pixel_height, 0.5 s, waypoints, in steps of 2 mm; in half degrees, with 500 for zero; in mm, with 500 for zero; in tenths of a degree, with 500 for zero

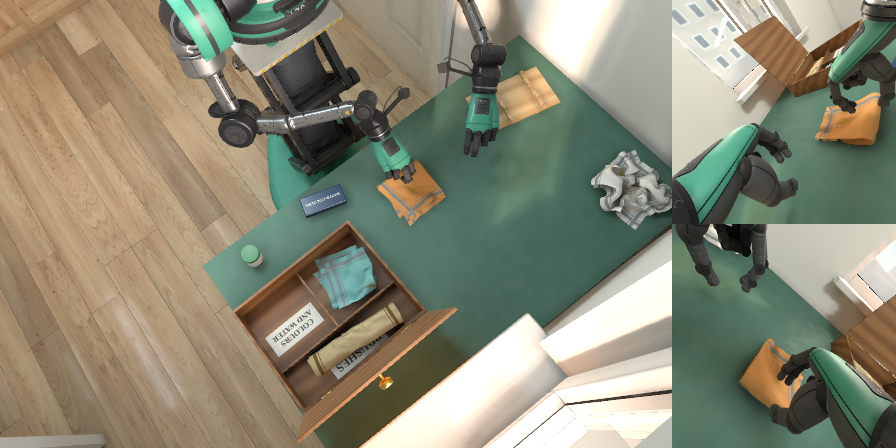R 6 1347 631, 0 100 -1, 59 -1 -81, 35, tips 15 22 124, 23 72 125, 6 72 125, -10 40 66, -21 39 60. L 188 1299 667, -3 97 -26, 15 26 96, 30, tips 14 -24 125, 24 -69 126, 6 -69 126, -10 -40 66, -22 -39 59. Base. Camera 2203, -11 93 34, 99 12 0

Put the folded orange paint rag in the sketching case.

R399173411500500500501t500499500i500500500m500500500r500500500l500500500 Lt500500500i500500500m500500500r500500500l501500500 B500500500
